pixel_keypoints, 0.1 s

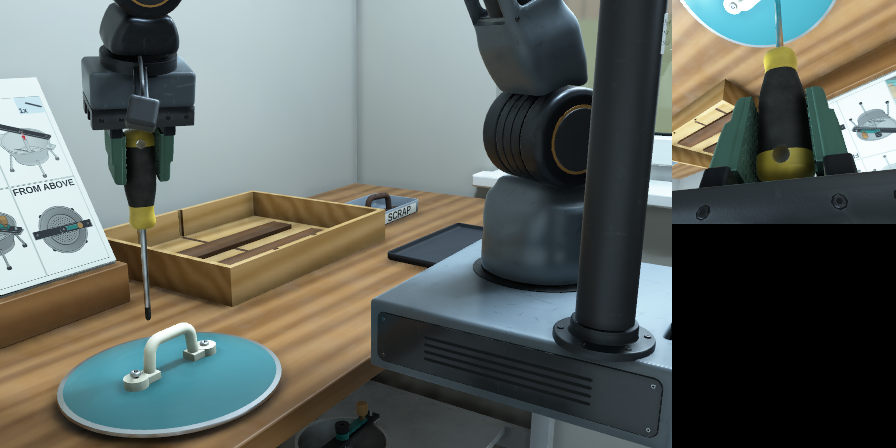R -198 -60 697, -13 86 49, -89 11 -44, 32. Base. Camera 368, -1 -97 -25

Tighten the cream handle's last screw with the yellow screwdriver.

R310233503313406496278415482 B500500500
